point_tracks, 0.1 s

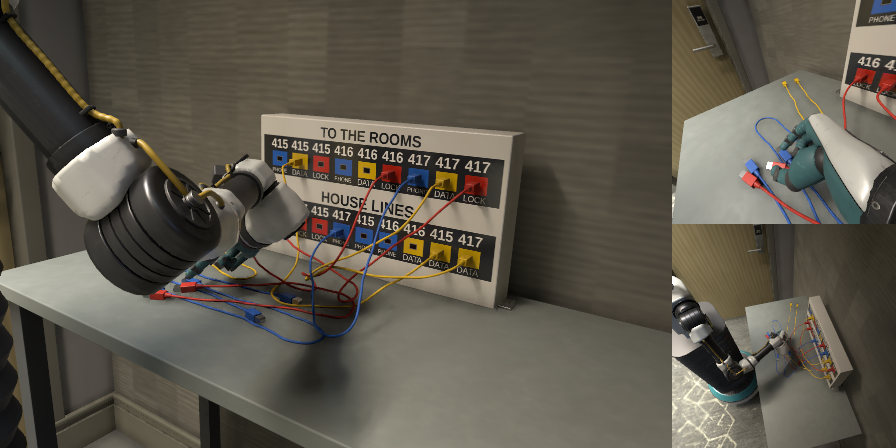R -244 75 946, -73 67 13, -6 -26 96, 15, tips 15 26 124, 15 68 126, 7 44 74, -9 40 67, -21 39 59. Base. Camera 1219, 3 -97 -26
0: (243.1, 220.4, 0.930)
1: (191.8, 270.1, 0.930)
2: (195.5, 263.2, 0.963)
3: (0.015, 0.026, 0.124)
4: (0.015, 0.068, 0.126)
5: (0.007, 0.044, 0.074)
6: (-0.009, 0.040, 0.067)
7: (-0.021, 0.039, 0.059)
base: (0.000, 0.000, 0.000)

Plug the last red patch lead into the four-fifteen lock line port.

0: (235.6, 221.0, 0.941)
1: (186.9, 273.9, 0.929)
2: (187.8, 266.9, 0.962)
3: (0.014, 0.026, 0.124)
4: (0.014, 0.068, 0.126)
5: (0.006, 0.044, 0.074)
7: (-0.021, 0.039, 0.060)
